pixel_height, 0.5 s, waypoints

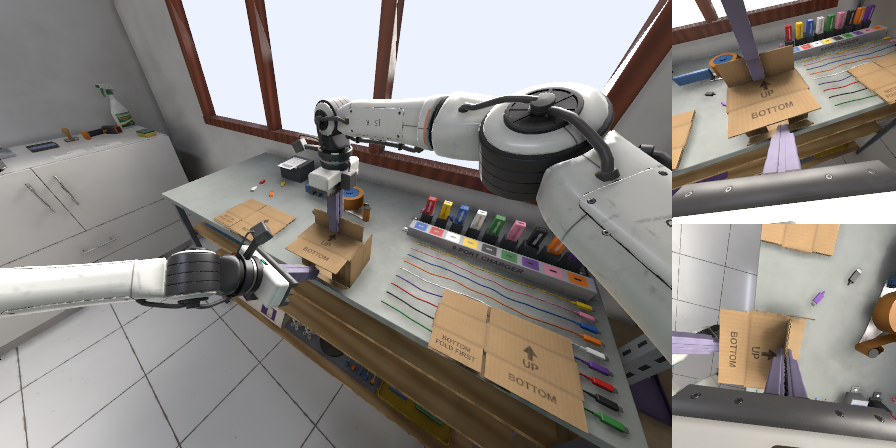R -1 356 450, 0 100 1, 54 -1 84, 2. L -56 410 342, 54 64 55, 71 0 -70, 0. Base. Head -7 38. Camera 479, 0 61 79, 100 0 0

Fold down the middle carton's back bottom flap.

R334228114499499500498 L300263129499500500501 B500500500
